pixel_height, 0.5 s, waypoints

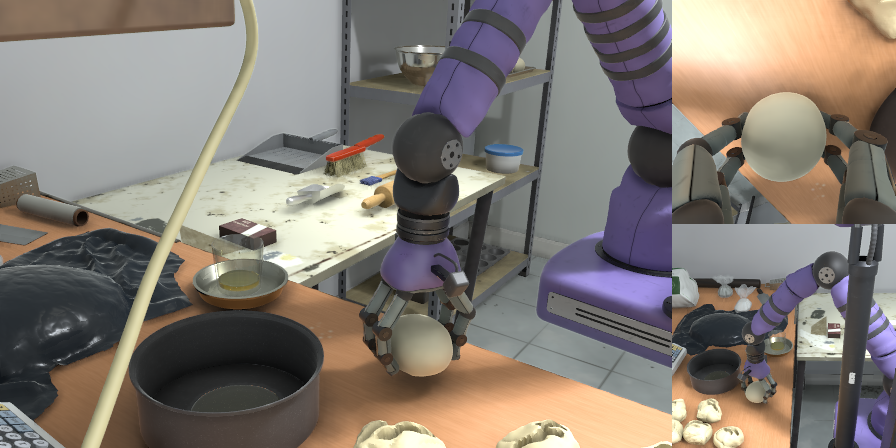R 102 427 720, 0 100 0, -92 0 -39, 67, tips 19 -43 147, 18 40 147, -18 39 147, -18 -41 147. Camera 468, 0 35 94, 100 -1 0

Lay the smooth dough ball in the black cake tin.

R389306104500500500480t500506500i500493500m500494500r500508500
